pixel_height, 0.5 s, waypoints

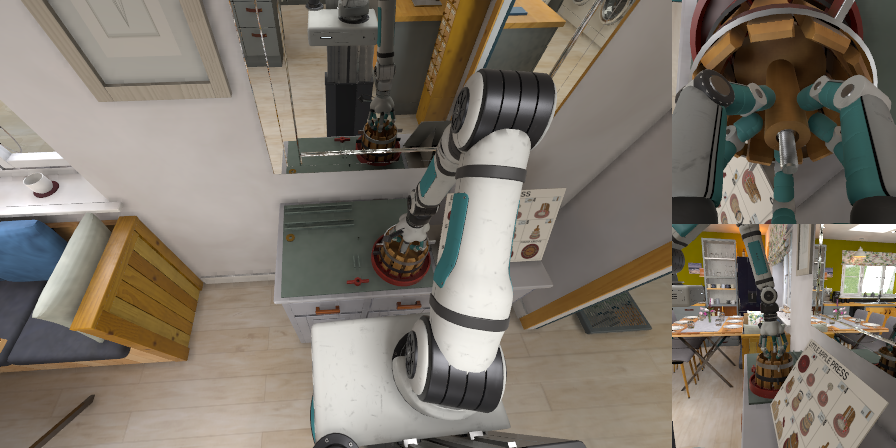R 248 858 499, 4 99 10, 43 -10 89, 40, tips 0 -25 144, 26 -4 145, 20 20 146, -18 24 146, -23 -12 144. Base. Camera 1017, 0 83 55, 100 0 0

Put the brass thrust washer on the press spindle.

R410230223500500500506t500495502i503496502m498505501r498502500l494502502 B500500500
